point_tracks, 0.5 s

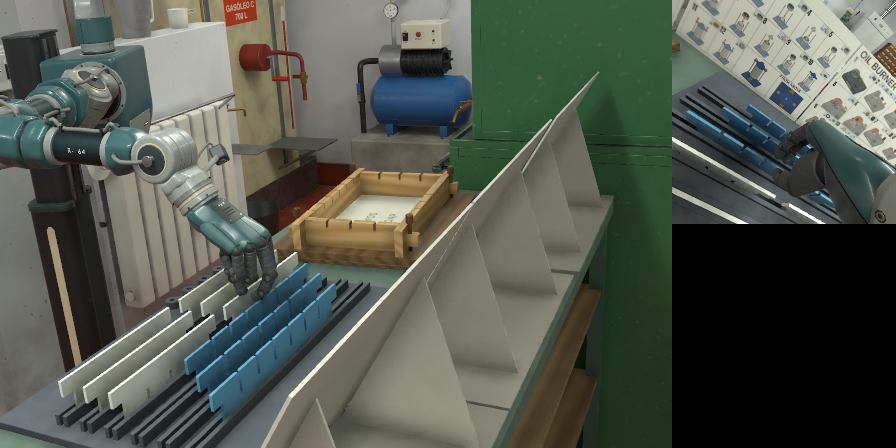R -122 91 1126, 7 93 35, 89 9 -44, 12, tips 15 33 124, 24 60 126, 6 61 125, -10 40 66, -22 39 60. Base. Camera 551, -7 -94 -34
0: (239.6, 208.0, 1.084)
1: (239.8, 285.5, 1.133)
2: (259.0, 288.5, 1.119)
3: (0.015, 0.033, 0.124)
4: (0.024, 0.060, 0.126)
5: (0.006, 0.061, 0.125)
6: (-0.010, 0.040, 0.066)
7: (-0.022, 0.039, 0.060)
base: (0.000, 0.000, 0.000)

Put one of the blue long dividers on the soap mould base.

0: (242.9, 227.3, 1.091)
1: (243.0, 303.4, 1.140)
2: (262.0, 306.6, 1.126)
4: (0.024, 0.059, 0.126)
5: (0.007, 0.061, 0.125)
7: (-0.021, 0.039, 0.060)
